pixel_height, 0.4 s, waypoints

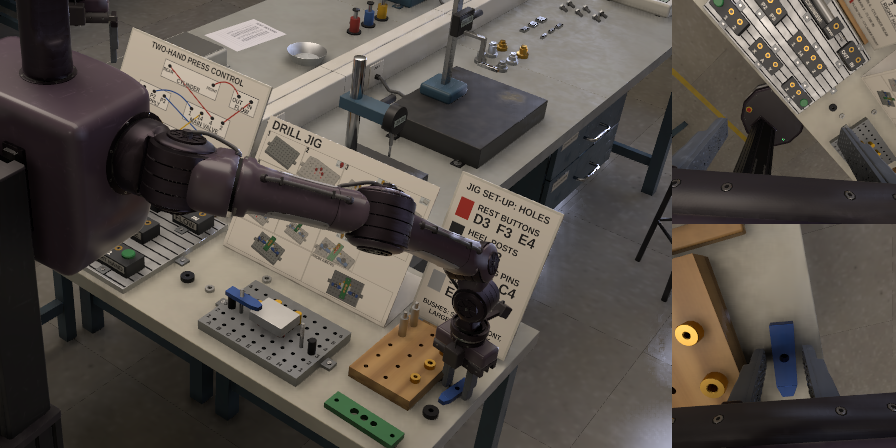R 331 1258 1332, 0 100 0, 70 0 -71, 36. L -410 820 1695, 0 100 0, 99 0 14, 110. Base. Camera 1274, 5 57 82, 100 -8 0

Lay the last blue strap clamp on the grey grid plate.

R457384017500500500475 L080054454 B500500500
